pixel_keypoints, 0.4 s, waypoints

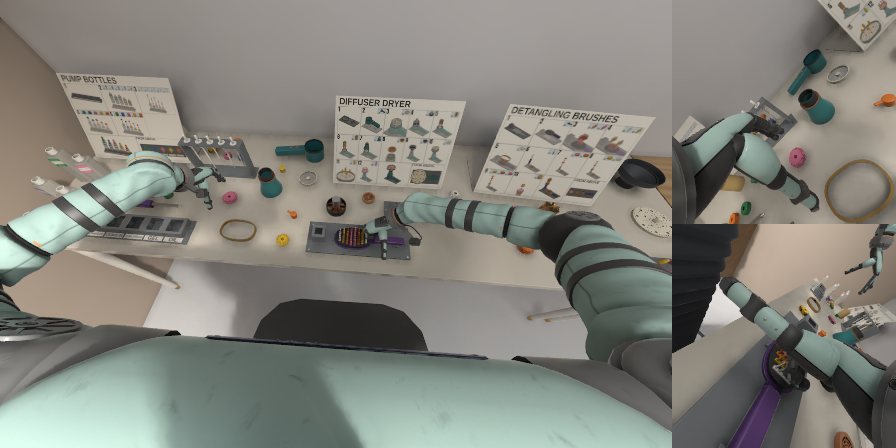R 118 48 735, 0 50 87, -100 -7 4, 1, tips 104 16 35, 16 28 63, 5 30 62. L -349 -92 650, 0 51 86, -8 86 -51, 81, tips 13 10 103, 18 -89 104, 3 -89 105. Base. Camera 694, 0 -50 -87

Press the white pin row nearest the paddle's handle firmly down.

R540497523539524519530523520t500500500i500500500m500500500 L357405499 B500500500
